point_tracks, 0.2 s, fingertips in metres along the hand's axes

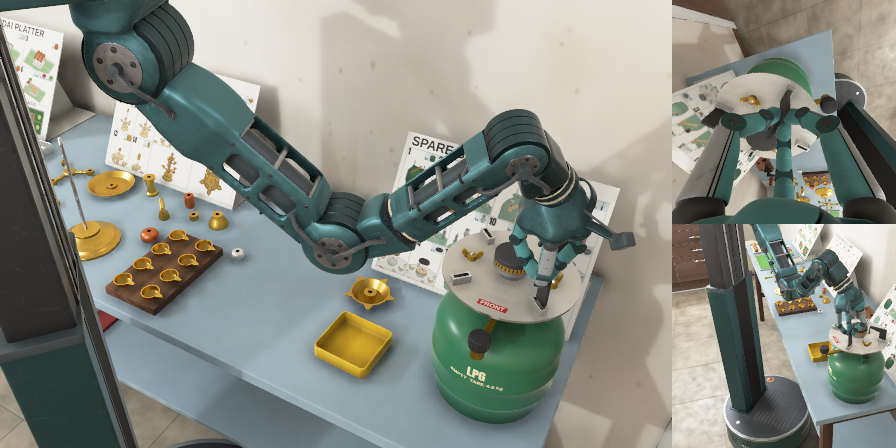R 286 68 908, 5 74 67, -97 19 -15, 3, tips 0 -12 152, 7 4 151, -7 4 151. Base. Camera 928, 0 -80 -61
0: (555.0, 206.6, 0.828)
1: (547.2, 270.4, 0.909)
2: (532.3, 273.7, 0.906)
3 thumb: (0.000, -0.012, 0.152)
4 index: (0.007, 0.004, 0.151)
5 middle: (-0.007, 0.004, 0.151)
base: (0.000, 0.000, 0.000)

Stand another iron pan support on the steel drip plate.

0: (552.3, 208.2, 0.827)
1: (543.6, 272.0, 0.909)
2: (530.3, 275.0, 0.906)
3 thumb: (0.000, 0.000, 0.146)
4 index: (0.002, -0.005, 0.147)
5 middle: (-0.004, -0.005, 0.147)
